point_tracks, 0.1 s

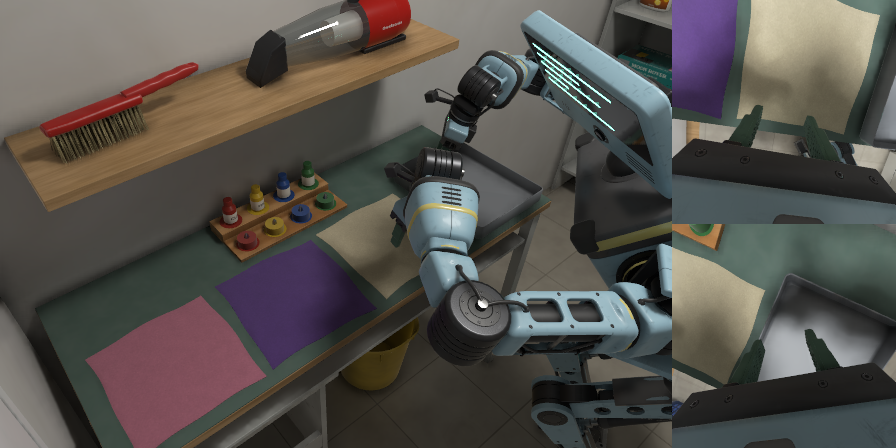R 251 -164 1327, -30 66 69, 25 -65 72, 57. L 152 21 1133, -15 57 81, 81 -40 43, 58. Base. Camera 881, -1 -74 -67
0: (459.6, 117.6, 1.243)
1: (435.5, 165.3, 1.299)
2: (439.1, 147.7, 1.354)
10: (423.5, 198.0, 1.036)
11: (421.5, 225.5, 1.150)
12: (393.3, 240.6, 1.116)
base: (0.000, 0.000, 0.000)

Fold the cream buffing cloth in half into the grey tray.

0: (459.7, 117.6, 1.243)
1: (435.5, 165.3, 1.298)
2: (439.1, 147.8, 1.354)
10: (423.5, 198.1, 1.036)
11: (421.5, 225.6, 1.149)
12: (393.3, 240.8, 1.116)
base: (-0.005, -0.017, 0.024)
